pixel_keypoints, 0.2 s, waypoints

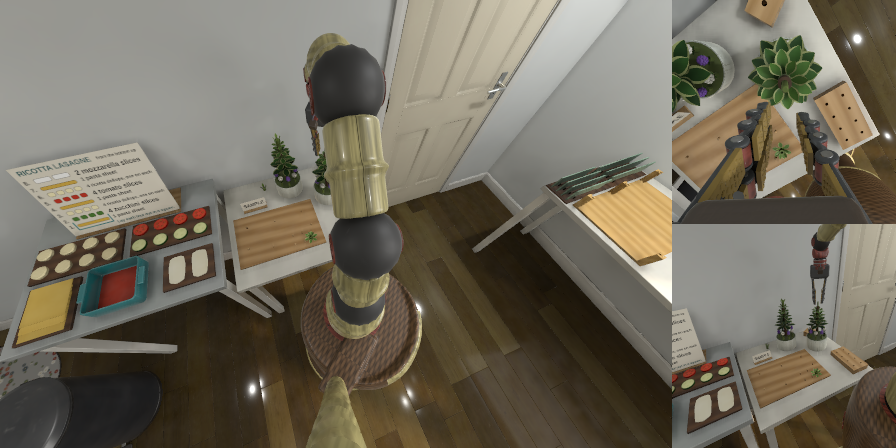R -54 -299 893, 0 50 86, 98 17 -10, 27. Base. Camera 959, 0 -51 -86

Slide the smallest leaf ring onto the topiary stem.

R478407546472433550487445532 B500500500
